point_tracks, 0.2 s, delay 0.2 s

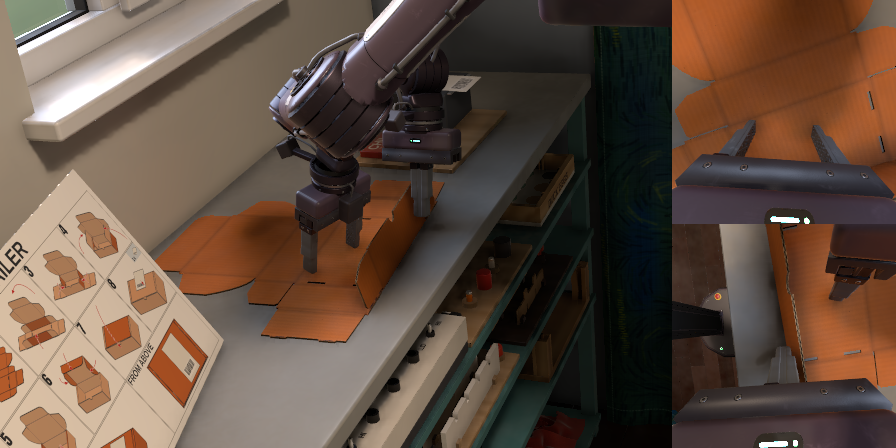R 131 -24 1703, 2 98 21, -90 -8 44, 0. L -6 40 1658, -3 82 58, 69 -40 60, 80. Base. Camera 774, -14 -89 -44
0: (420.5, 128.7, 1.677)
1: (427.1, 207.7, 1.698)
2: (414.8, 206.8, 1.707)
10: (332.8, 182.1, 1.589)
11: (353.7, 236.3, 1.688)
12: (306.8, 264.3, 1.628)
base: (0.000, 0.000, 0.000)

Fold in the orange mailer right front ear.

0: (436.6, 119.1, 1.723)
1: (442.6, 196.2, 1.744)
2: (430.6, 195.3, 1.753)
10: (337.6, 190.6, 1.591)
11: (359.7, 245.3, 1.688)
12: (312.5, 272.9, 1.629)
